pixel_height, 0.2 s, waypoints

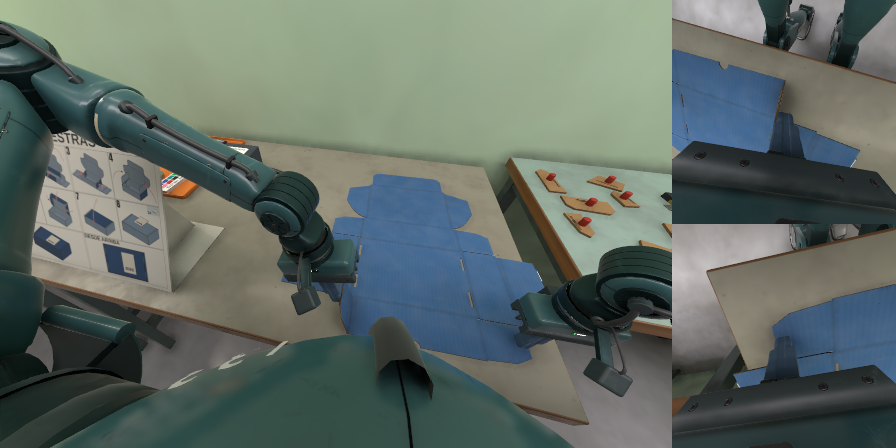R 336 429 128, 0 100 1, -98 0 18, 0. L 2 375 189, 28 96 -6, -94 29 19, 0. Base. Head 12 46. Camera 443, 0 72 69, 100 0 0

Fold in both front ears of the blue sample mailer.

R522342004499500500500 L355298059504500522500 B500500500
